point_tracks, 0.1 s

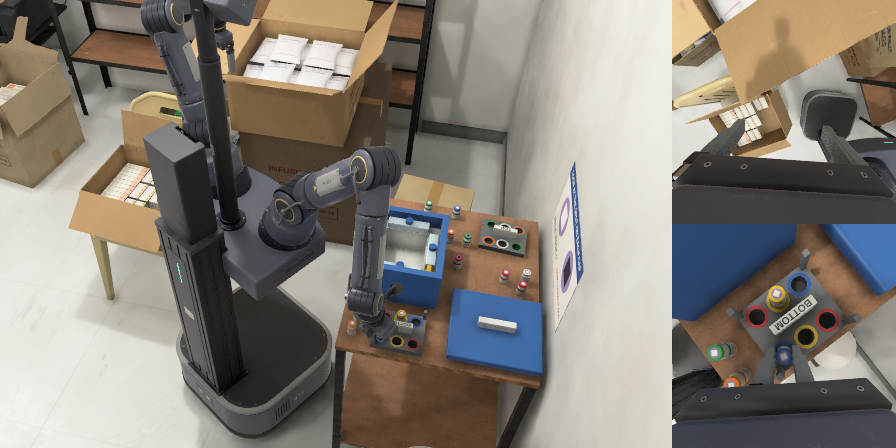R 119 285 1672, 23 49 84, 71 51 -49, 22. L -383 -537 2111, -2 70 72, 71 52 -48, 110. Base. Camera 1436, 2 -70 -72
0: (372.1, 315.0, 1.571)
1: (374.5, 326.9, 1.682)
2: (386.5, 336.5, 1.662)
10: (215.2, 27.5, 2.026)
11: (231.6, 68.6, 2.080)
12: (207.2, 53.2, 2.143)
base: (0.000, 0.000, 0.000)

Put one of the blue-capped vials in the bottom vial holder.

0: (372.0, 315.0, 1.571)
1: (372.3, 325.2, 1.686)
2: (388.6, 338.2, 1.658)
